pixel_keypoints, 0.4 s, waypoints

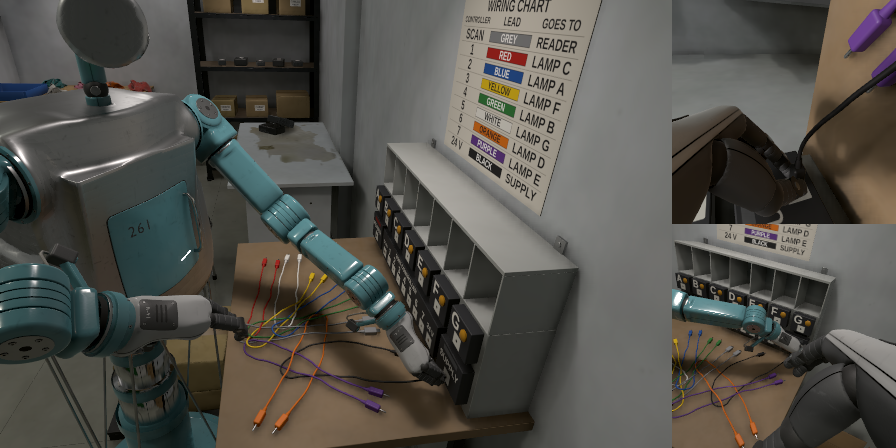R -193 151 561, -9 52 85, 97 -16 19, 96, tips 15 -12 123, 21 106 124, 4 106 125. L 200 296 819, 68 58 44, -18 -45 88, 0, tips 19 -37 124, 17 -58 125, 7 -45 62. Base. Camera 692, 3 -89 -46

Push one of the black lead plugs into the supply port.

R336618500t500500500 L570677511604711511608723511t500468485i505531483m500500500 B500500500
